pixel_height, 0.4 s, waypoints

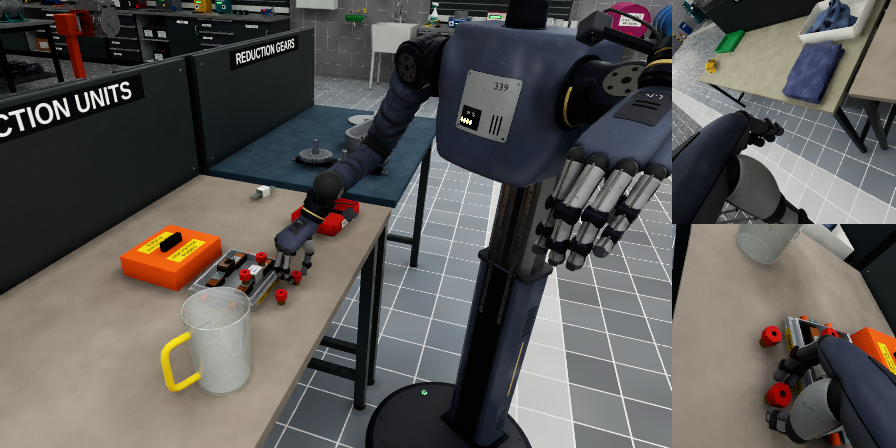R -80 630 906, 0 100 0, -78 0 -62, 30, tips 14 25 124, 24 69 125, 6 69 125, -10 43 56, -22 42 51. L 244 212 391, 0 100 0, 82 0 58, 96, tips 15 12 123, 21 -106 124, 4 -106 125, -13 -107 122, -28 -104 102. Base. Camera 659, 1 48 88, 100 -2 0

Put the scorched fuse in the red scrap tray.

R295269039500500500503t501498500i500502500m500502500r500497508l500497508 L581227446 B500500500
